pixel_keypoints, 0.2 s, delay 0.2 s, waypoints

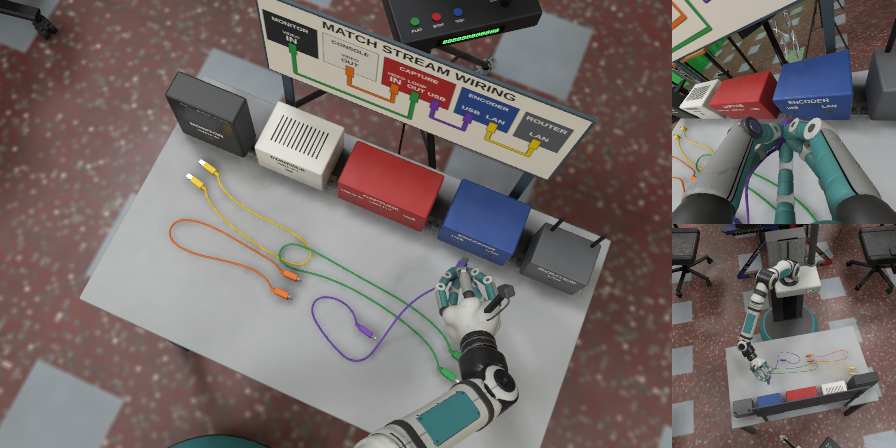R 230 94 1302, -5 -68 73, 18 71 68, 8, tips 0 -11 145, 9 -3 144, 6 9 144, -6 13 145, -12 -7 145. Base. Camera 1403, 0 -30 -95

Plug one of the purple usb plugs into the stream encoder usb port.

R639653561618566540614573537t500508496i492503495m493491493r505488493l511506493 B500501500
